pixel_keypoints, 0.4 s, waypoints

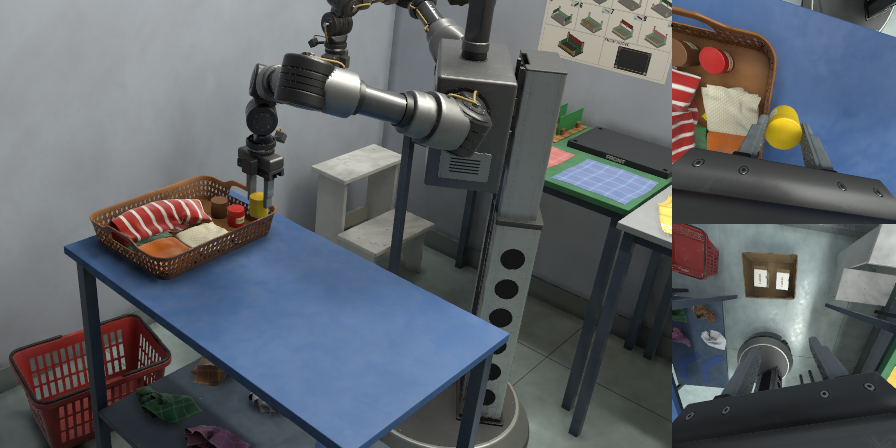R -11 -419 2372, -7 88 47, 39 -41 83, 68. L -182 -60 1807, -7 88 46, 74 36 -57, 44. Base. Camera 947, 7 -88 -47

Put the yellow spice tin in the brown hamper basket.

R498243500 L417377542425450543408438540 B500500500
